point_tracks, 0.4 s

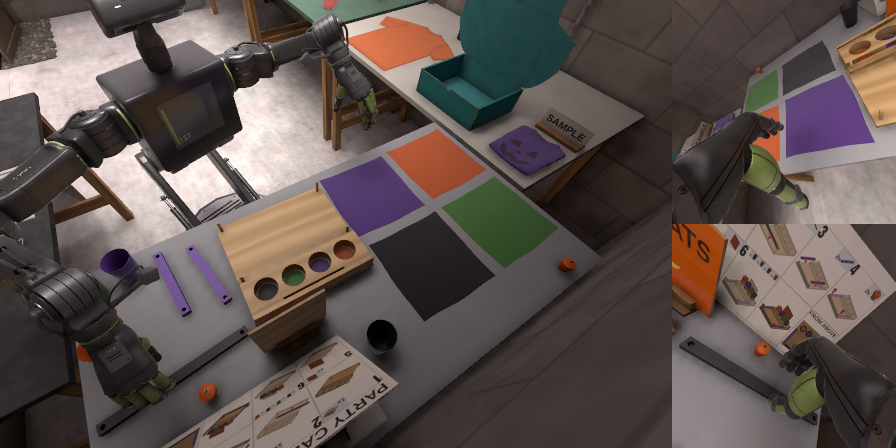R -333 279 575, -2 56 83, 61 67 -44, 44, tips 15 18 124, 21 77 125, 4 77 125, -12 78 122, -28 80 109. L 45 -315 885, -2 56 83, -76 -55 36, 96, tips 15 12 123, 21 -106 124, 4 -106 125, -13 -107 122, -28 -104 102. Base. Camera 725, 1 -56 -83
0: (125.7, 357.1, 0.476)
1: (154.7, 355.1, 0.589)
2: (166.4, 384.4, 0.561)
3: (0.015, 0.018, 0.124)
4: (0.021, 0.077, 0.125)
5: (0.004, 0.077, 0.125)
6: (-0.012, 0.078, 0.122)
7: (-0.028, 0.080, 0.109)
10: (352.9, 76.7, 0.786)
11: (335.3, 107.8, 0.906)
12: (365.9, 124.5, 0.865)
13: (0.015, 0.012, 0.123)
14: (0.021, -0.106, 0.124)
15: (0.004, -0.106, 0.125)
16: (-0.013, -0.107, 0.122)
17: (-0.028, -0.104, 0.102)
base: (0.000, 0.000, 0.000)

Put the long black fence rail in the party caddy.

0: (134.2, 360.1, 0.498)
1: (160.5, 357.2, 0.611)
2: (172.5, 386.7, 0.582)
3: (0.015, 0.016, 0.124)
5: (0.004, 0.078, 0.125)
6: (-0.012, 0.077, 0.122)
7: (-0.027, 0.080, 0.109)
10: (364.3, 64.4, 0.822)
11: (345.6, 96.0, 0.942)
12: (375.9, 111.1, 0.902)
